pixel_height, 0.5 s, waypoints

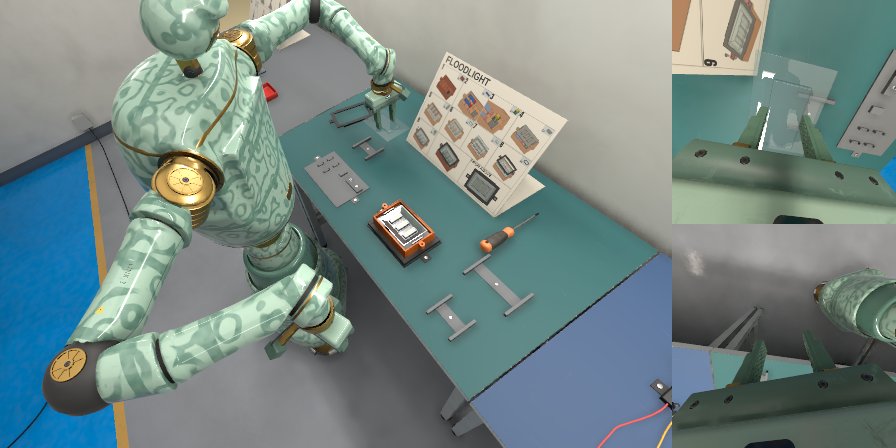R -130 665 204, 0 100 0, -81 0 58, 52. L 34 749 932, 1 100 0, -85 1 -53, 45. Base. Camera 855, -14 81 57, 98 18 0

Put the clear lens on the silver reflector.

R329336190500500500500 L394162106499501501490 B500500500
